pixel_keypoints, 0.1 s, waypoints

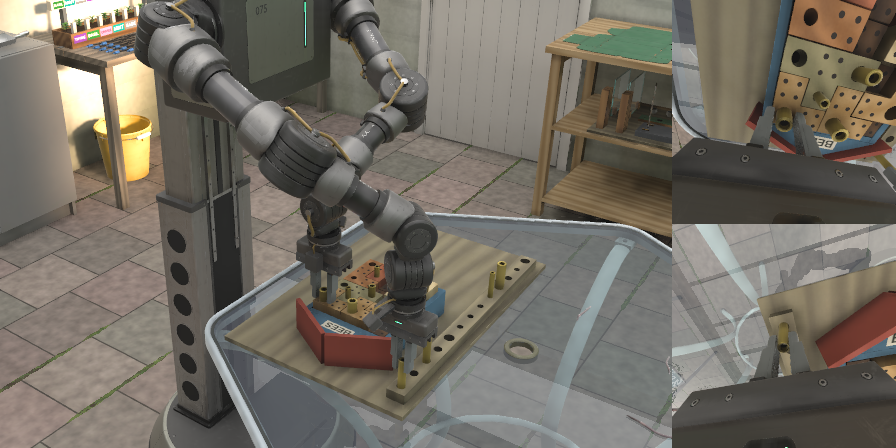R 125 261 1563, -1 88 47, -81 -29 52, 15. L -25 146 1742, -1 88 47, 81 28 -52, 28. Base. Camera 1772, 1 -88 -47

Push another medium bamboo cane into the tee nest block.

R568627500570708502561703497 L487511493496592493478581493 B500500500
